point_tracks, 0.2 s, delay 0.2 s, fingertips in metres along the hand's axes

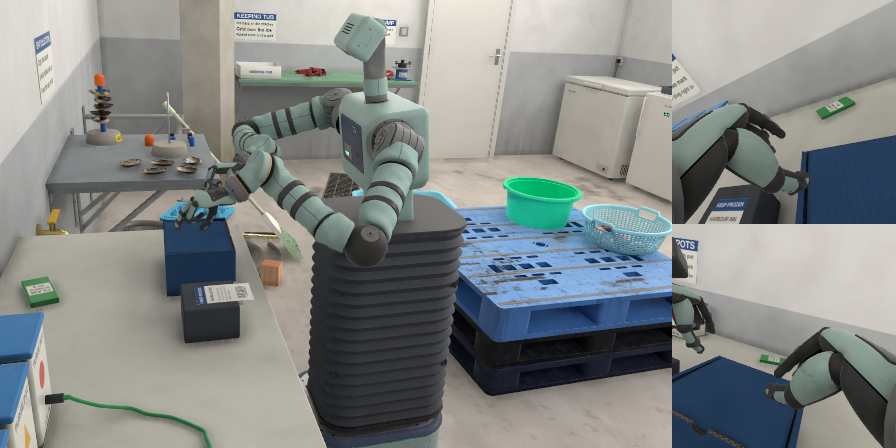R -301 -73 1511, -17 90 -40, -86 -33 -39, 4, tips 13 27 104, 13 50 105, 5 37 62. L -319 3 1349, -49 77 41, 68 5 73, 31, tips 13 -13 105, 13 -77 106, 5 -37 62. Base. Camera 668, 6 -93 -36
0: (226.1, 152.9, 1.559)
1: (219.1, 195.6, 1.516)
2: (210.2, 192.3, 1.506)
3 thumb: (0.013, 0.027, 0.104)
4 index: (0.013, 0.050, 0.105)
5 middle: (0.005, 0.037, 0.062)
10: (213.8, 181.5, 1.300)
11: (201.6, 225.1, 1.367)
12: (181.9, 224.0, 1.330)
13 thumb: (0.013, -0.013, 0.105)
14 index: (0.013, -0.077, 0.106)
15 middle: (0.005, -0.037, 0.062)
base: (0.000, 0.000, 0.000)

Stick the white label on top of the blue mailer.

0: (198.3, 150.1, 1.585)
1: (202.3, 191.7, 1.542)
2: (192.4, 190.8, 1.534)
3 thumb: (0.012, 0.027, 0.105)
4 index: (0.013, 0.052, 0.105)
10: (243.0, 189.3, 1.286)
11: (218.9, 236.1, 1.323)
12: (204.1, 230.4, 1.293)
13 thumb: (0.013, -0.016, 0.105)
14 index: (0.013, -0.063, 0.106)
15 middle: (0.005, -0.037, 0.063)
